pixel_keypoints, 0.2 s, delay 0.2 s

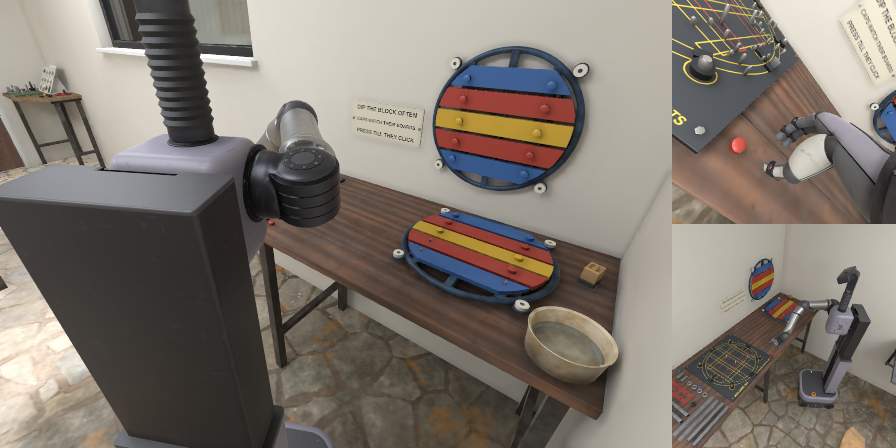R -198 -42 1111, 1 86 50, 68 -37 63, 30, tips 13 18 104, 20 61 105, 5 60 105, -9 34 55. Base. Camera 594, 0 -86 -51

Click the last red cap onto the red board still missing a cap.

R430437528428491523441481530t500500500i500500500m500500500r500500499
